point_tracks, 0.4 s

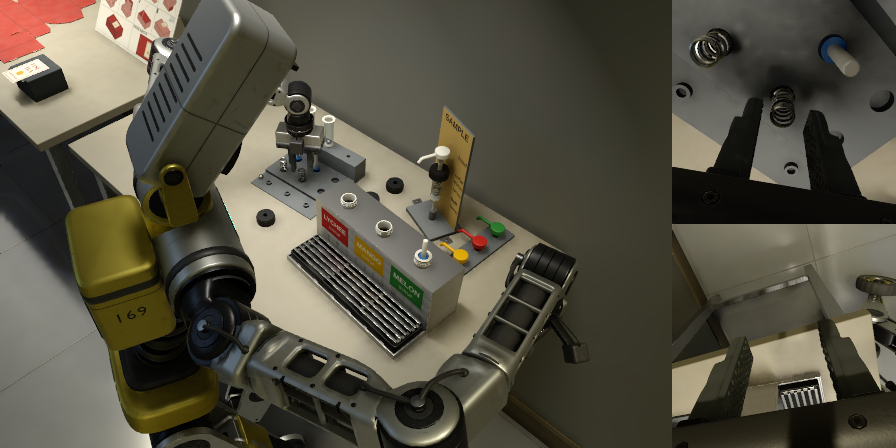R 275 208 938, 0 70 71, -76 47 -45, 50. L -86 -143 1540, 0 70 72, 98 13 -13, 32. Base. Camera 1062, 0 -70 -72
0: (530.8, 311.5, 0.853)
1: (526.9, 345.2, 0.954)
2: (498.7, 370.8, 0.922)
10: (298.7, 128.2, 1.454)
11: (310.9, 167.6, 1.537)
12: (291.0, 165.3, 1.543)
base: (0.000, 0.000, 0.000)

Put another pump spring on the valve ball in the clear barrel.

0: (530.7, 311.5, 0.852)
1: (526.9, 345.3, 0.954)
2: (498.7, 370.9, 0.922)
10: (298.8, 130.9, 1.460)
11: (311.0, 170.0, 1.542)
12: (291.2, 167.7, 1.549)
